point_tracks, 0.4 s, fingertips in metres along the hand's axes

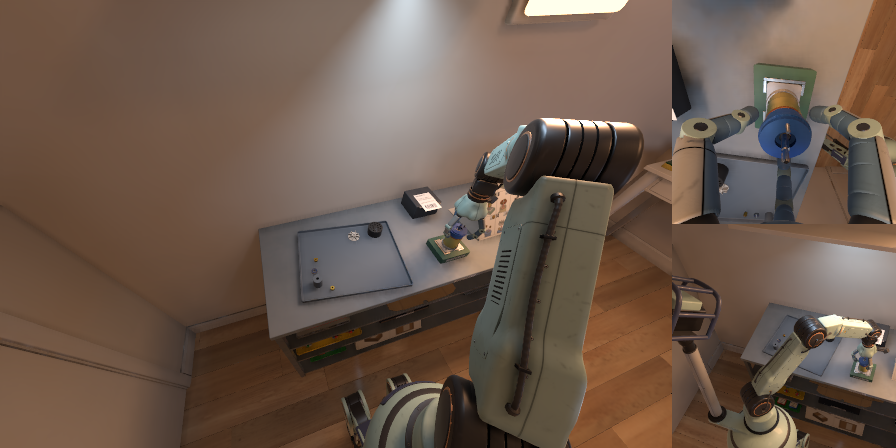R 428 24 787, -1 70 71, -12 71 -70, 66, tips 0 -41 146, 35 21 146, -36 21 147. Base. Camera 1515, 0 -67 -74
0: (471.8, 203.6, 0.702)
1: (453.6, 221.2, 0.817)
2: (460.0, 239.0, 0.757)
3 thumb: (0.000, -0.041, 0.146)
4 index: (0.035, 0.021, 0.146)
5 middle: (-0.036, 0.021, 0.147)
base: (0.000, 0.000, 0.000)

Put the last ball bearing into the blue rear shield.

0: (474.4, 199.4, 0.688)
1: (455.5, 217.8, 0.804)
2: (462.3, 235.7, 0.744)
4 index: (0.036, 0.021, 0.147)
